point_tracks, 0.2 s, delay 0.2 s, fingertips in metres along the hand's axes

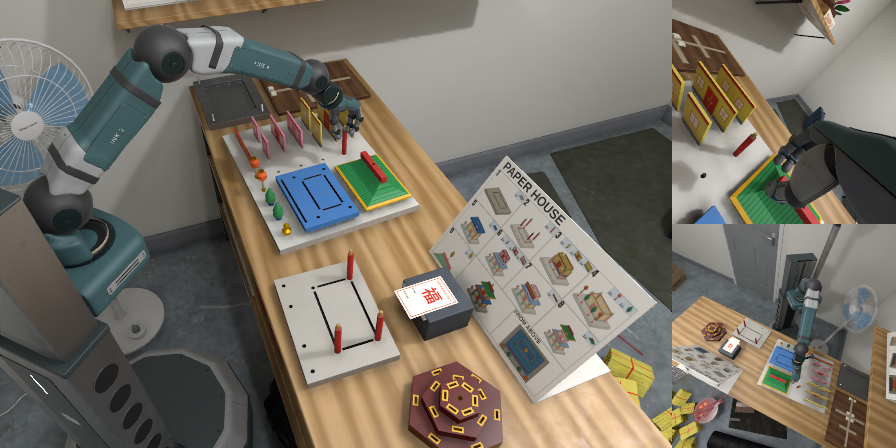R 23 -249 1323, -2 70 71, 79 -43 44, 23, tips 15 28 125, 24 65 125, 7 65 125. Base. Camera 928, 1 -70 -72
0: (344.8, 91.4, 1.238)
1: (337.3, 133.8, 1.314)
2: (349.5, 128.4, 1.333)
3 thumb: (0.015, 0.028, 0.125)
4 index: (0.024, 0.065, 0.125)
5 middle: (0.007, 0.065, 0.125)
base: (0.000, 0.000, 0.000)

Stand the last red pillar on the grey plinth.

0: (344.5, 80.2, 1.297)
1: (337.9, 121.5, 1.373)
2: (349.0, 115.9, 1.393)
3 thumb: (0.015, 0.027, 0.125)
5 middle: (0.007, 0.066, 0.125)
